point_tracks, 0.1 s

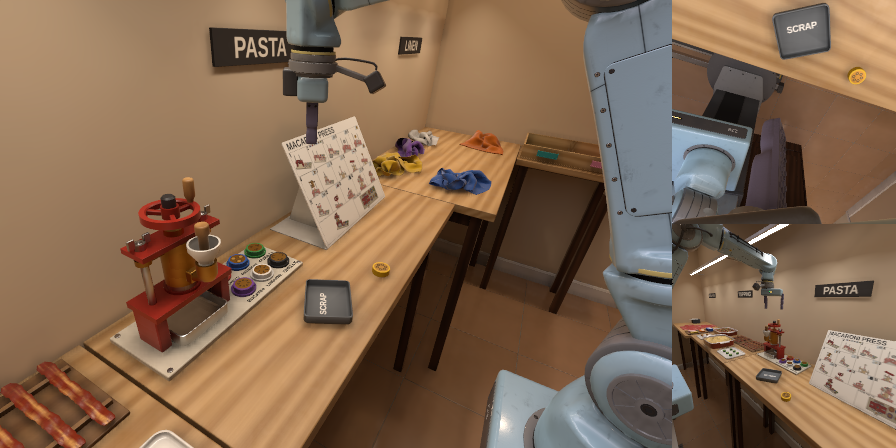R -38 -140 560, -6 87 48, -6 -49 87, 72. Base. Camera 528, 7 -87 -48
0: (312.7, 49.1, 0.502)
1: (310.5, 142.4, 0.519)
2: (310.6, 126.6, 0.600)
base: (0.000, 0.000, 0.000)

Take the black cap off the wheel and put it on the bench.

0: (281.8, 65.6, 0.489)
1: (282.9, 160.6, 0.508)
2: (282.8, 141.9, 0.587)
